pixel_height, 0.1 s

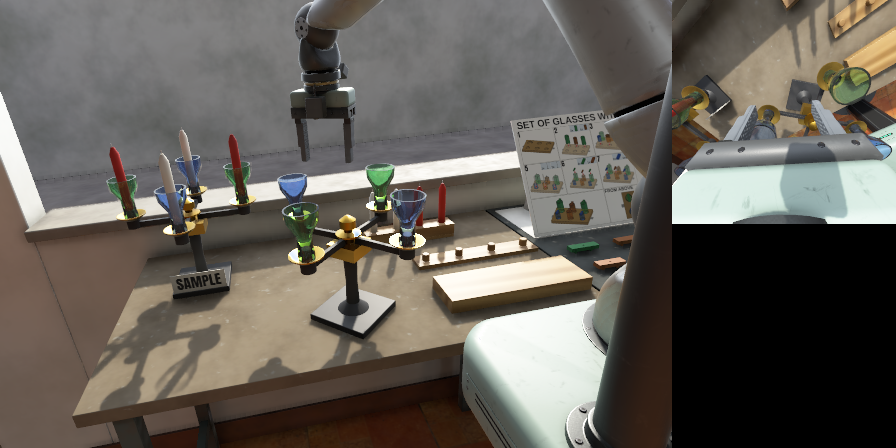R -32 203 802, -1 100 1, 94 1 -34, 78. Base. Camera 488, -3 40 92, 100 7 0

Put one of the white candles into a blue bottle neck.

R337157265500500501500 B500500500
